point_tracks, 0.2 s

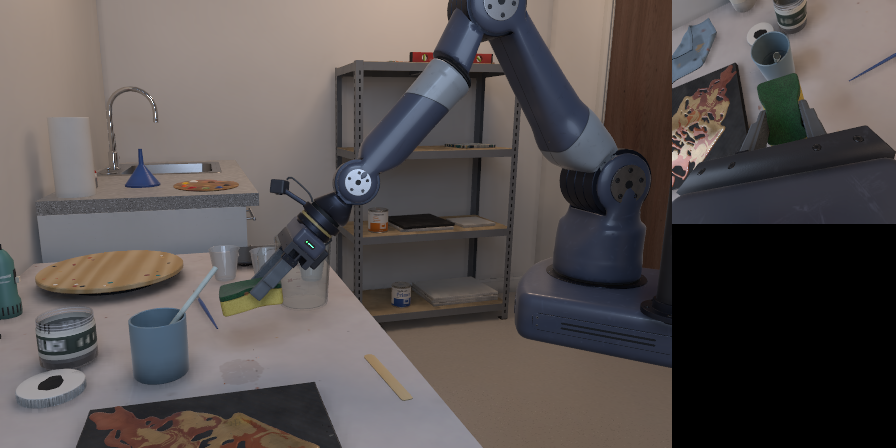R -122 98 827, -68 73 1, -19 -19 96, 44. Camera 390, -1 -98 -20
0: (309.9, 229.4, 0.826)
1: (258.8, 291.2, 0.796)
2: (257.1, 279.0, 0.858)

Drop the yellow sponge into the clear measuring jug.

0: (299.2, 199.8, 0.844)
1: (265.8, 269.8, 0.822)
2: (262.8, 260.0, 0.881)
